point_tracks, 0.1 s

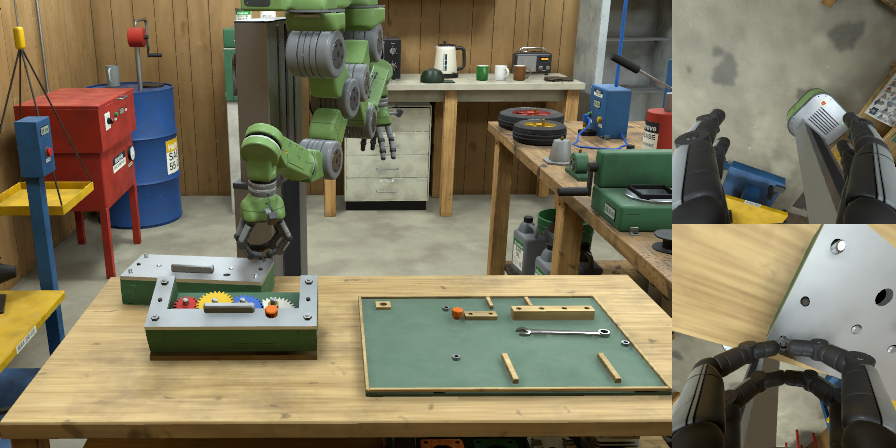R -162 69 1611, -4 91 41, -93 12 -35, 7, tips 18 -11 131, 18 12 131, -18 6 131, -18 -6 131. L 138 -241 2427, 0 95 31, 41 28 -87, 126, tips 18 74 147, 18 -74 147, -18 -74 147, -18 74 147. Base. Camera 1498, 0 -95 -31
0: (261.3, 204.2, 1.562)
1: (267.3, 253.8, 1.615)
2: (255.4, 255.4, 1.606)
3: (0.018, -0.011, 0.131)
4: (0.018, 0.012, 0.131)
5: (-0.018, 0.006, 0.131)
6: (-0.018, -0.006, 0.131)
10: (377.4, 114.2, 2.390)
11: (387.1, 154.8, 2.363)
12: (366.9, 146.1, 2.490)
13: (0.018, 0.074, 0.147)
14: (0.018, -0.074, 0.147)
15: (-0.018, -0.074, 0.147)
16: (-0.018, 0.074, 0.147)
base: (0.000, 0.000, 0.000)

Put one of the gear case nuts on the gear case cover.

0: (261.8, 205.6, 1.562)
1: (267.3, 255.4, 1.614)
2: (258.2, 255.9, 1.611)
3: (0.018, -0.002, 0.125)
4: (0.018, -0.001, 0.124)
5: (-0.018, -0.007, 0.123)
6: (-0.018, 0.006, 0.123)
10: (377.3, 114.1, 2.389)
11: (387.0, 154.7, 2.363)
12: (366.9, 146.0, 2.490)
